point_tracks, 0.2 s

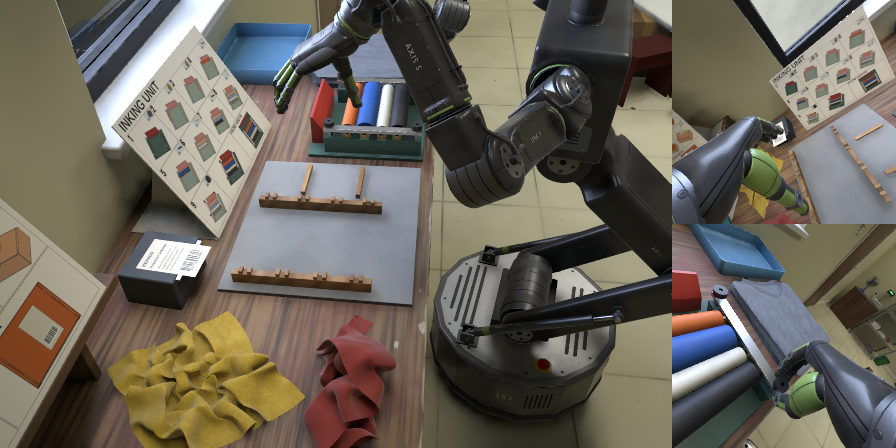R 212 -372 1485, 4 74 67, -31 -63 71, 18, tips 15 30 124, 24 62 125, 7 63 126, -10 42 56, -22 41 51. L -25 -200 963, 4 74 67, 99 4 -11, 96, tips 15 12 123, 21 -106 124, 4 -106 125, -13 -107 122, -28 -104 102. Base. Camera 829, -5 -74 -67
0: (422.6, 28.6, 1.405)
1: (422.9, 78.0, 1.472)
2: (416.7, 71.2, 1.499)
3: (0.015, 0.030, 0.124)
4: (0.024, 0.062, 0.125)
5: (0.007, 0.063, 0.126)
6: (-0.010, 0.042, 0.056)
7: (-0.022, 0.041, 0.051)
10: (314.7, 28.6, 0.882)
11: (355.1, 100.3, 0.956)
12: (284.3, 98.8, 0.969)
13: (0.015, 0.012, 0.123)
14: (0.021, -0.106, 0.124)
15: (0.004, -0.106, 0.125)
16: (-0.013, -0.107, 0.122)
17: (-0.028, -0.104, 0.102)
base: (0.000, 0.000, 0.000)

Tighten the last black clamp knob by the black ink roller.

0: (422.7, 28.7, 1.404)
1: (425.8, 77.8, 1.472)
2: (414.3, 71.7, 1.497)
3: (0.015, 0.026, 0.124)
4: (0.024, 0.065, 0.125)
5: (0.007, 0.066, 0.126)
6: (-0.011, 0.043, 0.055)
7: (-0.021, 0.041, 0.051)
10: (314.9, 28.5, 0.882)
11: (355.3, 100.3, 0.956)
12: (284.4, 98.7, 0.969)
